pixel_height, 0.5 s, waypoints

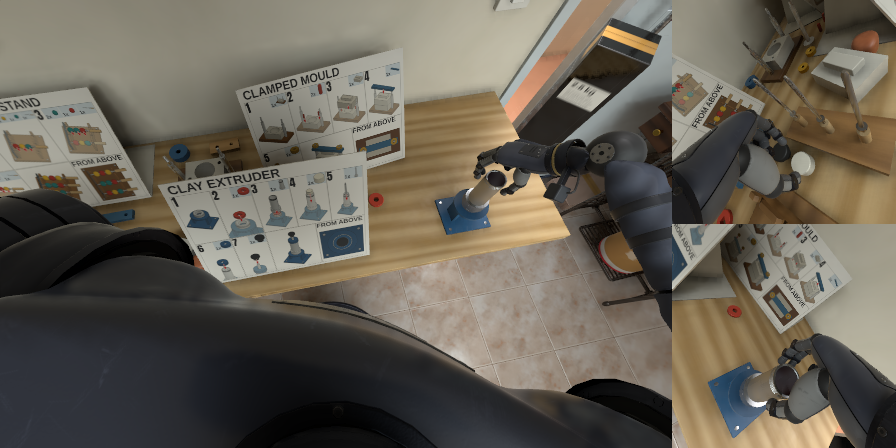R 362 577 339, 2 100 0, -68 1 74, 50, tips 15 14 124, 24 79 125, 6 79 125, -10 40 65, -21 39 59. L -612 694 185, 0 100 1, -49 1 -87, 27, tips 15 -17 124, 15 -75 125, 6 -43 74, -10 -40 66, -21 -39 59. Base. Head 18 68. Camera 759, 0 93 37, 100 0 0

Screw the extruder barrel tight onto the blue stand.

R492180181499377502501t500500500i500499500r500500500l500500500 L089258065500500500502t500501500i500498500m500500501r500500500l499500500 B500500500
